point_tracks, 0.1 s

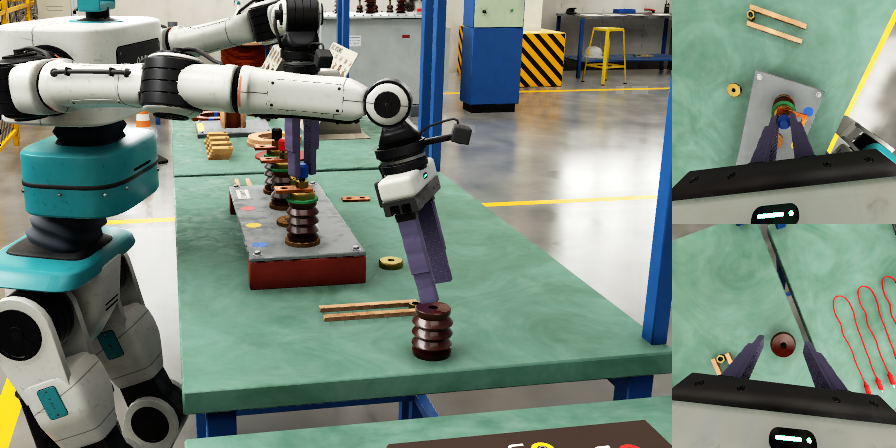R 138 83 1222, 26 95 18, -33 27 -90, 74. L -58 -96 1515, 0 96 29, -81 16 -56, 21. Base. Camera 532, 0 -96 -28
0: (413.1, 200.2, 1.200)
1: (441.7, 271.8, 1.264)
2: (426.3, 294.0, 1.180)
10: (300.7, 97.5, 1.481)
11: (291.1, 168.7, 1.503)
12: (311.0, 165.7, 1.526)
base: (0.000, 0.000, 0.000)

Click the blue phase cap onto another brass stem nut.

10: (300.7, 100.5, 1.482)
11: (296.3, 170.8, 1.511)
12: (306.0, 169.3, 1.522)
